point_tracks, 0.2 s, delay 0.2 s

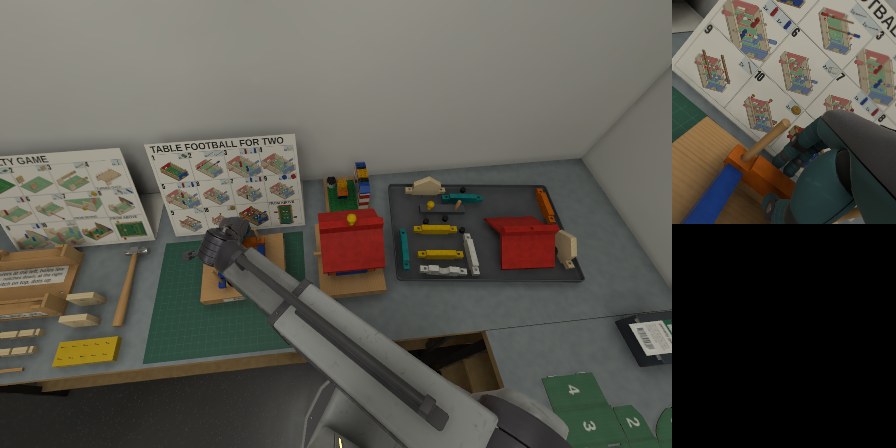R -294 53 916, 0 48 88, -15 -87 47, 26, tips 15 27 122, 24 68 123, 7 68 123, -9 31 77, -18 32 69. Base. Head 29 59. Camera 895, 0 -52 -86
0: (221.9, 221.3, 0.811)
1: (235.0, 248.1, 0.906)
2: (235.0, 234.1, 0.927)
3: (0.015, 0.027, 0.122)
4: (0.024, 0.068, 0.123)
5: (0.007, 0.068, 0.123)
6: (-0.009, 0.031, 0.077)
7: (-0.018, 0.032, 0.069)
base: (0.000, 0.000, 0.000)
head: (0.503, 1.029)

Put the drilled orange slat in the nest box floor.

0: (215.9, 211.6, 0.771)
1: (230.3, 240.7, 0.865)
2: (230.4, 226.3, 0.887)
3: (0.014, 0.027, 0.122)
4: (0.023, 0.068, 0.123)
6: (-0.009, 0.031, 0.078)
7: (-0.018, 0.032, 0.071)
head: (0.500, 1.028)
